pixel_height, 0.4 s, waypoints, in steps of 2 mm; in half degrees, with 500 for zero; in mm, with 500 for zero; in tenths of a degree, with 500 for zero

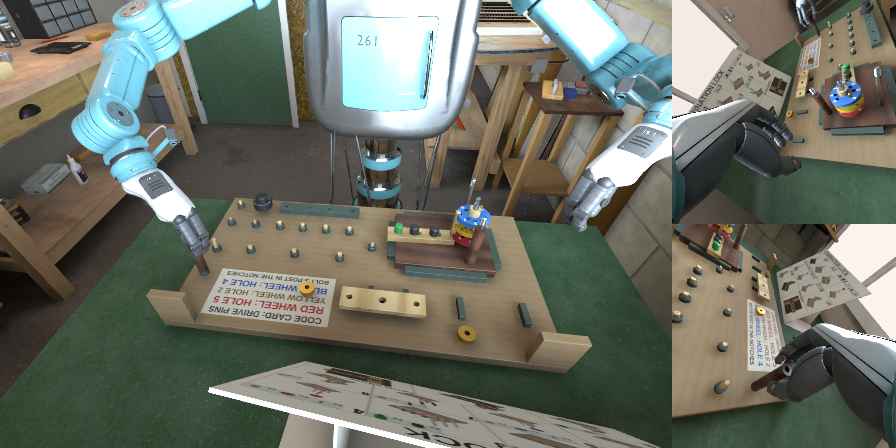R -262 408 416, 4 100 -4, 72 -6 -69, 28, tips 15 25 125, 24 68 126, 7 69 125. L 364 334 385, 0 100 0, 85 0 53, 28, tips 15 -25 125, 24 -68 126, 6 -68 125. Base. Camera 1306, -2 66 75, 100 3 0

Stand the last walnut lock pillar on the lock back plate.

R192245446500499501493t501507500i500494500m500494500 L584214485500500500499t501500500i501500499m500500500 B500499500
